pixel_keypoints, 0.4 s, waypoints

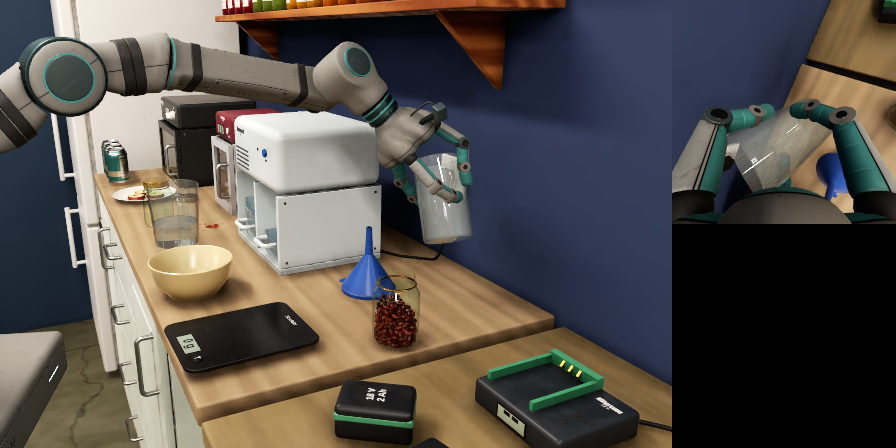R 209 -60 1095, 69 68 25, -70 71 0, 70, tips 0 -26 176, 21 8 176, -74 44 178. Camera 488, -1 -95 -30

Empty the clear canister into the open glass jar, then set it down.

R583409538635453552603492564t500513494i482494490m531480499
